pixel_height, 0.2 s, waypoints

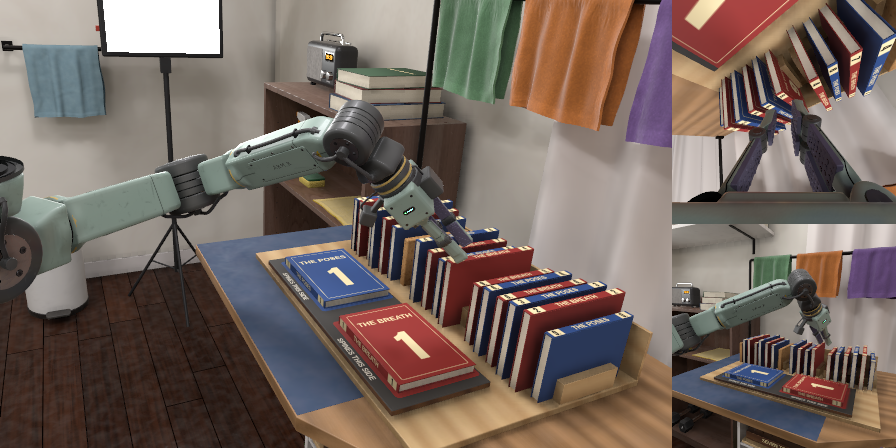R 202 336 788, 69 71 14, 7 -26 96, 19. Base. Camera 526, 2 36 93, 100 -5 0

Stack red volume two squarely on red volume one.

R485253191491482503500 B500500500
